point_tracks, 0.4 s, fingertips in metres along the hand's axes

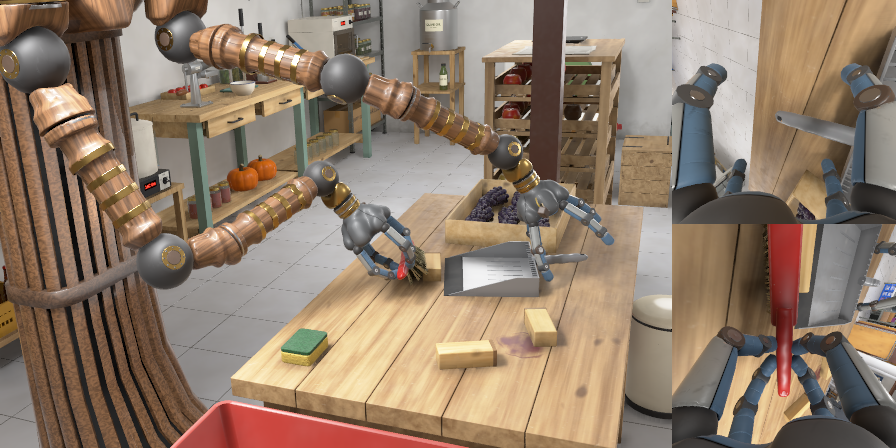R 156 98 1727, 68 71 19, 47 -22 -86, 25, tips 0 -24 175, 20 5 174, 4 21 174, -21 -4 174. L 566 51 1776, 61 78 16, -66 61 -44, 195, tips 0 110 179, 110 0 179, 0 -110 179, -110 0 179. Camera 721, -5 -95 -32
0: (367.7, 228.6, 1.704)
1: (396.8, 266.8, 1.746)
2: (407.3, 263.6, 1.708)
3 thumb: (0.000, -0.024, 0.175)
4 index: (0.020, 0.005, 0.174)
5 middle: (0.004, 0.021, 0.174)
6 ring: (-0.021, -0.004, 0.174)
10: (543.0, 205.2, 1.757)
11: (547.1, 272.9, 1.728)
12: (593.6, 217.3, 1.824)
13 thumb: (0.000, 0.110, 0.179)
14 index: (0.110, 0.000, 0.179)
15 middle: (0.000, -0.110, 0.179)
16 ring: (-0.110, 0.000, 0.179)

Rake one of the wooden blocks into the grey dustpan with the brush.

0: (395.8, 227.0, 1.693)
1: (426.3, 264.9, 1.728)
2: (433.6, 262.8, 1.703)
3 thumb: (0.003, 0.001, 0.158)
4 index: (-0.004, -0.019, 0.157)
5 middle: (-0.019, -0.003, 0.157)
6 ring: (0.006, 0.019, 0.155)
10: (543.1, 205.2, 1.756)
11: (547.3, 272.9, 1.728)
12: (593.7, 217.2, 1.823)
